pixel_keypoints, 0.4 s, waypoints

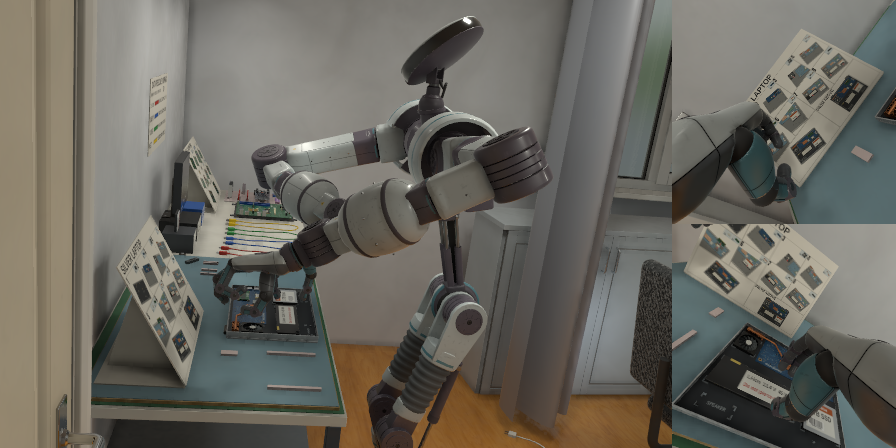R -125 186 1844, -14 96 25, -99 -12 -9, 49, tips 21 23 154, 33 92 155, 9 92 155. L -230 189 1499, -44 90 2, 89 44 -13, 16, tips 24 -32 133, 26 -84 135, 9 -54 93. Base. Camera 751, 11 -96 -25

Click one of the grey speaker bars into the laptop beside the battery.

R459535503467599503440594503t500499500i500500500m500500500 L420553500404632500388619500t500500500m500500500 B500500500
